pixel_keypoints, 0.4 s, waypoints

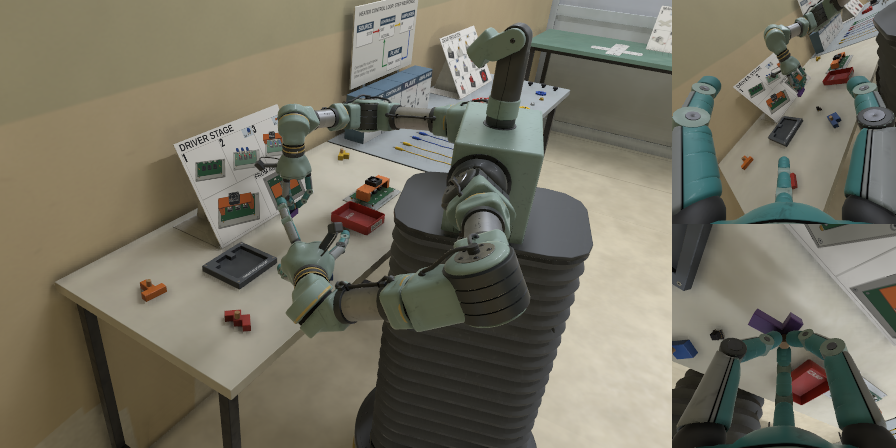R -117 -58 1559, -4 86 52, 43 -45 78, 7, tips 0 -11 146, 10 6 146, -10 6 146. L -64 25 1090, -14 -45 88, 99 -2 14, 142, tips 0 82 147, 71 -41 147, -71 -41 147. Base. Camera 849, 4 -86 -51

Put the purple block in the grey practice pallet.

R429446418428510422431505419t500505498i493497497m507496497 L472566500507516500425519500
